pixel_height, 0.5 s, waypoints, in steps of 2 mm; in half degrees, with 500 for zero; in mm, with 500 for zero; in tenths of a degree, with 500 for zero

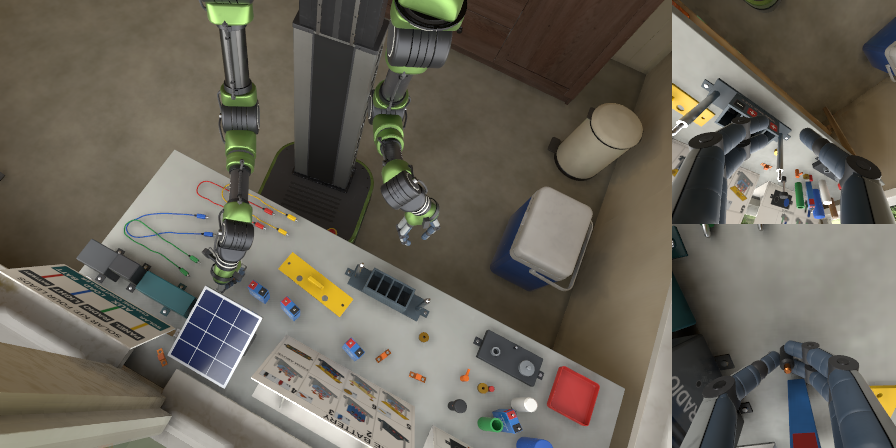R -199 1375 337, 3 100 -2, 55 0 84, 5, tips 0 -12 145, 12 9 146, -12 11 147. L 323 1234 438, 8 97 -25, 98 -3 17, 34, tips 0 26 146, 12 -25 147, -12 -25 147. Base. Camera 2175, 7 93 35, 100 -8 0

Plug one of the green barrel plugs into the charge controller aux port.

R243277395500500501495t500504498i500498499m500497498 L415236471500500500501t500500500i500500500m500500500 B501499500
